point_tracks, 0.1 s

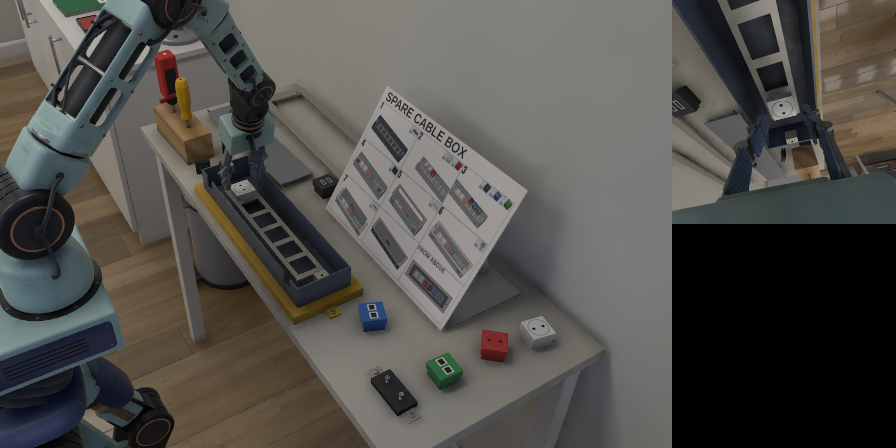R -203 -104 1524, -18 54 82, -86 33 -40, 58. Base. Camera 974, 0 -77 -64
0: (244.6, 139.0, 1.425)
1: (256.9, 169.0, 1.539)
2: (224.0, 180.0, 1.508)
base: (0.000, 0.000, 0.000)

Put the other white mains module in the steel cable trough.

0: (248.7, 135.7, 1.391)
1: (262.7, 166.7, 1.505)
2: (228.2, 176.7, 1.477)
